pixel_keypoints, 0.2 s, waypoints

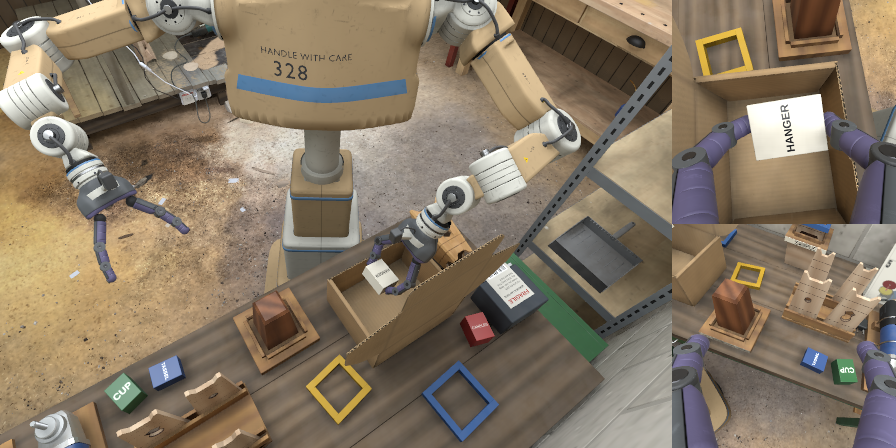R -342 47 707, 54 82 18, -63 54 -55, 126, tips 0 -74 146, 0 74 147. L 96 109 813, -53 68 51, -47 -73 49, 54, tips 0 39 146, 0 -32 146. Base. Camera 896, 4 -58 -81

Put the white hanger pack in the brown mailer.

R270455500i500500500 L578533529535571522550604532t500487498i500521495 B500500500
